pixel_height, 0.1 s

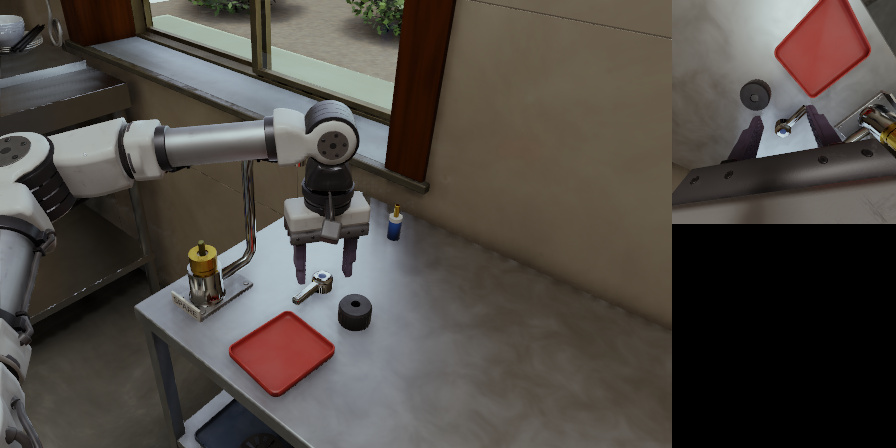R 7 492 582, 0 100 0, -96 0 -28, 60. Base. Camera 584, 3 57 82, 100 -5 0

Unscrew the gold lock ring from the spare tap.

R293256111499540501499 B500500500
